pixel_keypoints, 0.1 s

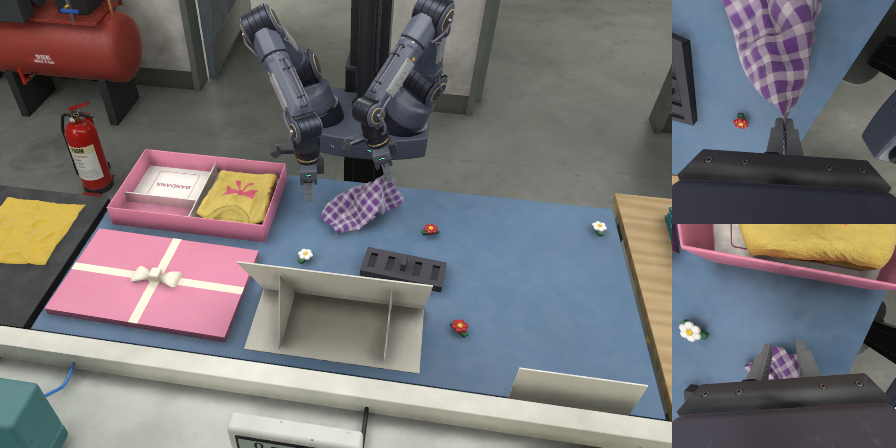R -78 -91 1733, 0 72 69, -8 -69 72, 34. L 152 -140 1728, 30 69 66, -5 -68 73, 2. Base. Camera 1213, 0 -73 -69

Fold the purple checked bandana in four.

R472403501472461500472443500 L542378501552424499552428502 B500500500
